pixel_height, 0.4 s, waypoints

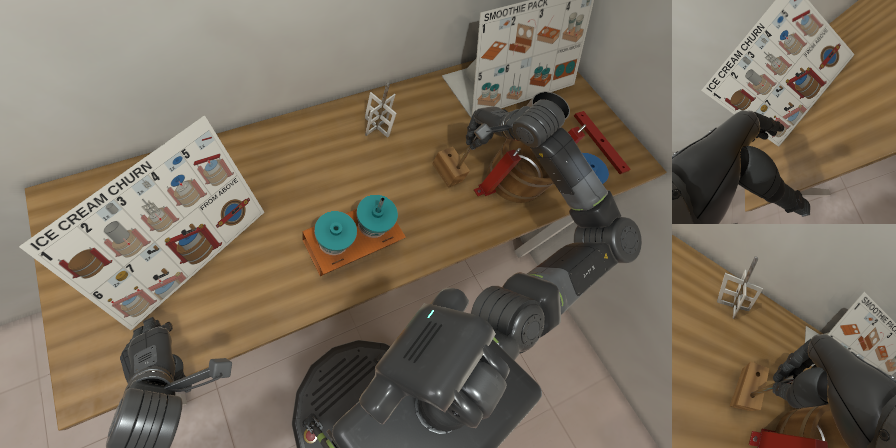R 407 777 601, 0 100 0, -23 0 97, 0, tips 16 40 125, 21 53 126, 4 55 126, -13 47 121, -27 49 110. L -234 753 79, 0 100 0, 49 0 -87, 96, tips 15 12 123, 21 -104 125, 4 -106 125, -13 -107 121, -28 -104 102. Base. Camera 949, 7 90 42, 100 -8 0

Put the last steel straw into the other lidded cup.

R477134200t500506498i500497499m500496499r500500500l500500500 L174355196t501500500i500498500m500500500r500500500l500500500 B500500500
